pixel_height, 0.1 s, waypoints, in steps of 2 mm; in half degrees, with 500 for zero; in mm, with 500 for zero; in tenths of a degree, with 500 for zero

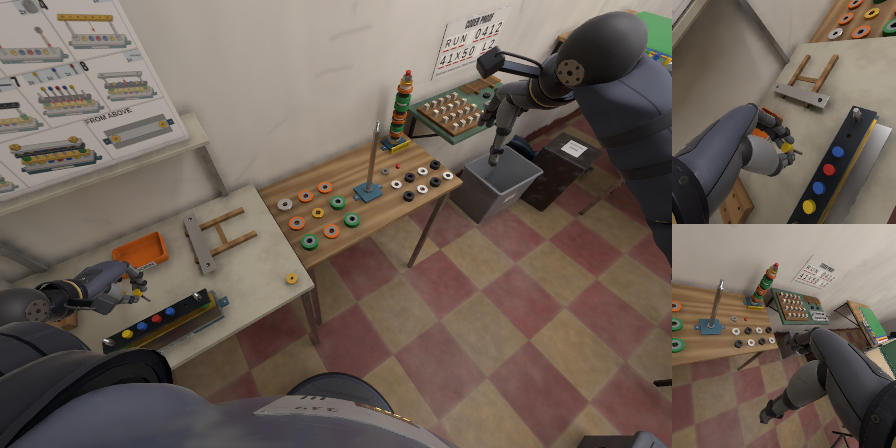R 294 332 432, 0 100 0, 18 0 98, 96, tips 15 -12 123, 21 106 124, 4 106 125, -13 107 122, -28 104 102. L -444 581 222, 0 100 0, 4 0 -100, 8, tips 15 -35 124, 23 -57 125, 6 -59 126, -10 -43 56, -22 -42 51. Base. Camera 1520, 0 82 58, 100 0 0

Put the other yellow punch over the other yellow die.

R488138594 L167287472500500500492t501492498i499503499m500505498r500501500l500500500 B499500500
